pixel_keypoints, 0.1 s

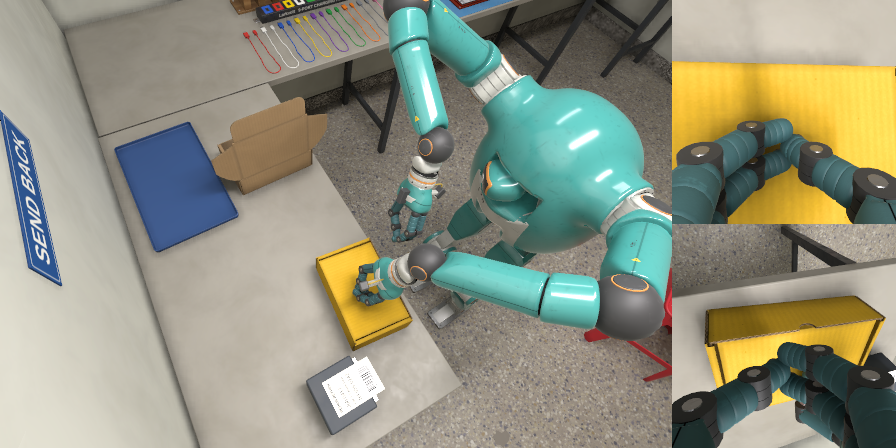R 148 26 901, -22 78 58, 49 60 -63, 0, tips 0 -5 144, 12 4 146, -12 3 146. L 59 155 905, -48 35 81, -28 -93 24, 0, tips 0 6 145, 12 -3 146, -12 -2 145. Base. Camera 956, 5 -48 -88

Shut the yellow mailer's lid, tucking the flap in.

R572455497553512501560523496t500488501i500510500m500512501 L557573464524585466527598467t500501500i500498500m500497501 B500500500
